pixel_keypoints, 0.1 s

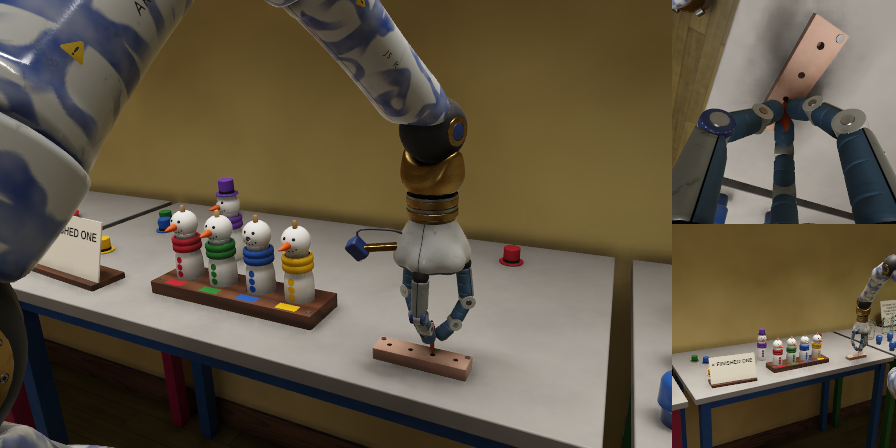R 120 133 660, 5 95 31, 48 -30 82, 5, tips 0 -9 146, 10 5 146, -10 6 146. Base. Camera 392, -4 -95 -31

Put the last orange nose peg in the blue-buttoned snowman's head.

R594515498591654501596643494t500511494i485492491m515491491 B500500500
